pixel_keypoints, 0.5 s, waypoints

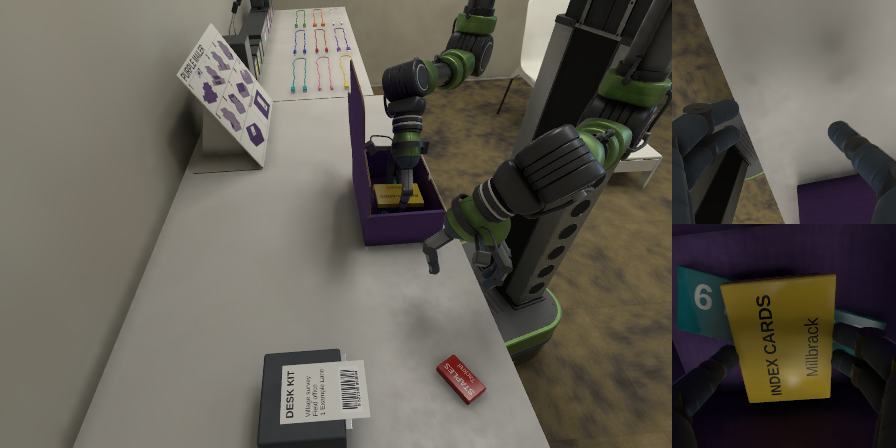R 144 -74 843, -1 74 68, -7 -68 73, 69, tips 0 -43 145, 12 43 146, -12 43 147. L 210 80 618, 4 73 68, -96 -16 22, 69, tips 0 44 145, 12 -42 146, -12 -42 146. Base. Camera 571, -3 -73 -68

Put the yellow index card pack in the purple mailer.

R569382500565470497558432503t500496500i500502500m500504500 L642508466596581467655591475t500500500i500499500m500500500 B500500500
